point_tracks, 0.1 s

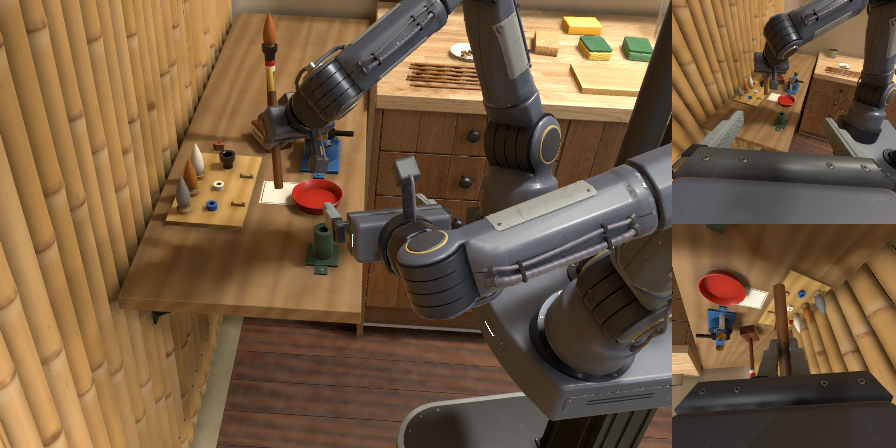R -104 -143 1224, -43 22 87, -86 19 -47, 14. L 50 -20 901, -22 -31 92, 98 -10 20, 110. Base. Camera 860, 4 -79 -61
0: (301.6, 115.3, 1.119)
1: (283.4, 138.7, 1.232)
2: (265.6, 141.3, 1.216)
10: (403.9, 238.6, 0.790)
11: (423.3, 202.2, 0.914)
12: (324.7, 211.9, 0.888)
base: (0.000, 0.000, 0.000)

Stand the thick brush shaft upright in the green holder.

0: (330.0, 139.7, 1.109)
1: (301.7, 151.5, 1.219)
2: (291.6, 153.9, 1.209)
10: (403.9, 238.8, 0.790)
11: (423.2, 202.4, 0.914)
12: (324.6, 212.1, 0.888)
